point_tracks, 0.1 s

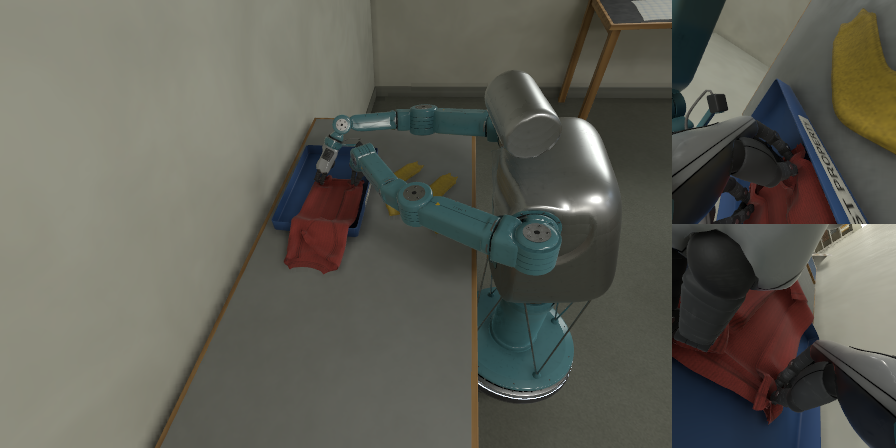R -54 -165 1469, -23 55 80, -42 69 -59, 0, tips 15 40 125, 21 54 126, 4 47 125. L 72 -155 1440, -16 68 72, -2 72 -69, 0, tips 18 -44 124, 23 -59 124, 5 -46 125. Base. Camera 962, -12 -69 -72
0: (327.4, 157.2, 1.372)
1: (321.8, 177.4, 1.474)
2: (319.5, 180.7, 1.463)
3: (0.015, 0.040, 0.125)
4: (0.021, 0.054, 0.126)
5: (0.004, 0.047, 0.125)
10: (361.5, 154.8, 1.354)
11: (354.7, 182.7, 1.433)
12: (354.6, 179.2, 1.446)
13: (0.018, -0.044, 0.124)
14: (0.023, -0.059, 0.124)
15: (0.005, -0.046, 0.125)
base: (0.000, 0.000, 0.000)

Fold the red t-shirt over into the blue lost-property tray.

0: (327.3, 158.2, 1.374)
1: (321.8, 178.3, 1.477)
2: (319.4, 181.6, 1.465)
3: (0.020, 0.076, 0.106)
4: (0.019, 0.031, 0.114)
5: (0.005, 0.036, 0.118)
10: (361.7, 155.7, 1.356)
11: (354.9, 183.6, 1.435)
12: (354.8, 180.1, 1.449)
13: (0.020, -0.075, 0.106)
14: (0.021, -0.042, 0.116)
15: (0.005, -0.036, 0.118)
